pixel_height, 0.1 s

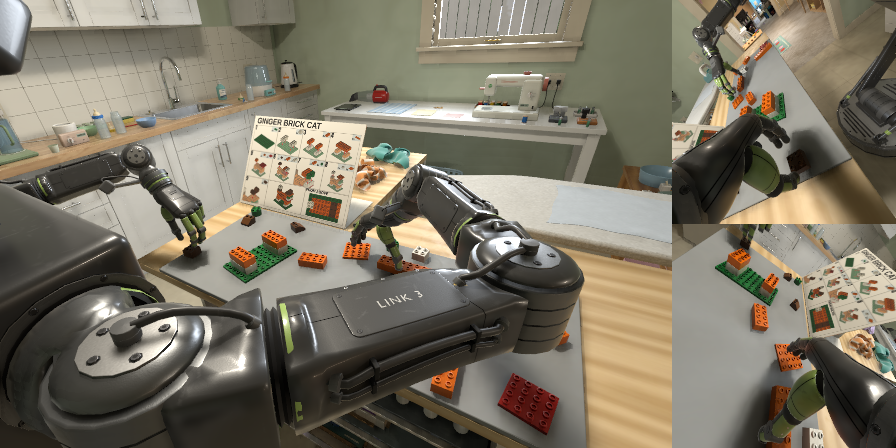R 65 436 599, 0 100 0, -65 0 76, 96, tips 15 -20 119, 21 113 120, 4 114 121, -12 114 117, -28 111 98. L -405 430 696, 3 100 -1, -88 3 47, 46, tips 15 -16 124, 24 -77 125, 6 -77 125, -10 -40 66, -21 -39 59. Base. Camera 490, -3 51 86, 100 6 0

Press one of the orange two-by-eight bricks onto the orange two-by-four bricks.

R381252059500492500500t502489493i500511492m500510493r500511492l499510491 L187238060500500500499t500500500i500499500m500500499r500500499l500500499 B500500500
